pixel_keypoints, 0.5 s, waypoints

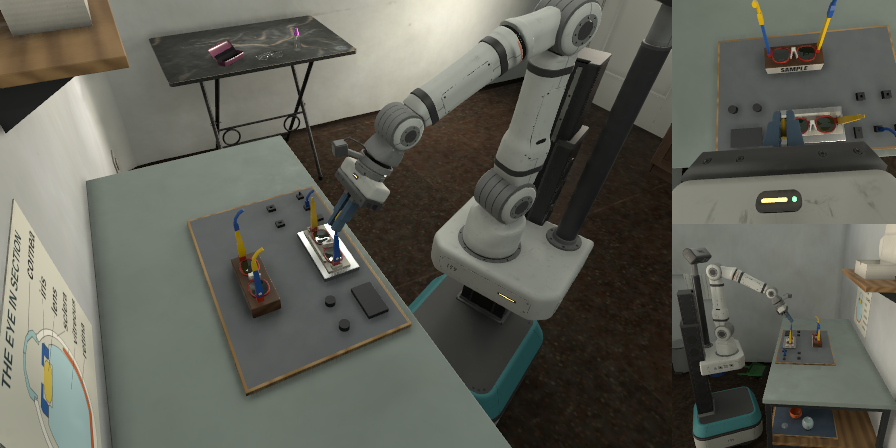R 0 -2 884, -51 78 37, -44 -60 67, 7. Base. Camera 741, 0 -74 -67

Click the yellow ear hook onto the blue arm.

R530432512501509513497500508
